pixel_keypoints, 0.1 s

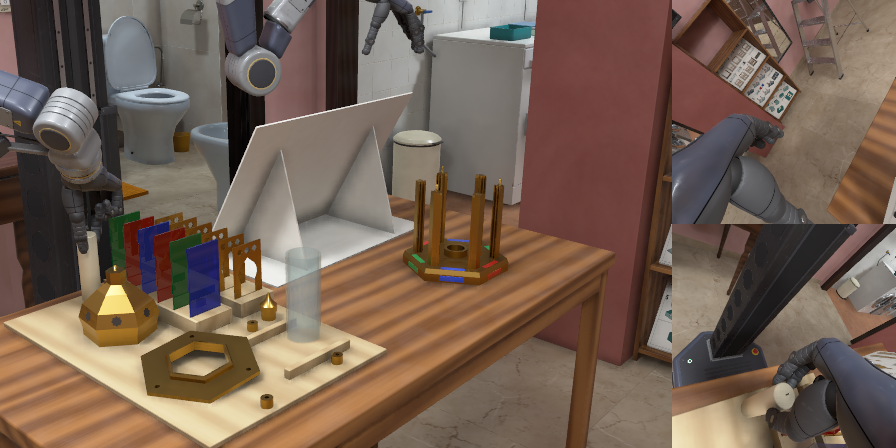R -383 23 1281, -1 95 32, -6 -32 94, 25, tips 15 25 125, 24 64 126, 6 65 126, -10 40 66, -21 39 60. L 118 -363 1722, -1 94 33, -94 10 -31, 96, tips 15 12 123, 21 -106 124, 4 -106 125, -13 -107 122, -28 -104 102. Base. Camera 553, 1 -94 -33

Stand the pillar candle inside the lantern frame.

R245408500249526506254516494t501514497i499496498m500496498r500500497l500500498 L558149500 B500500500
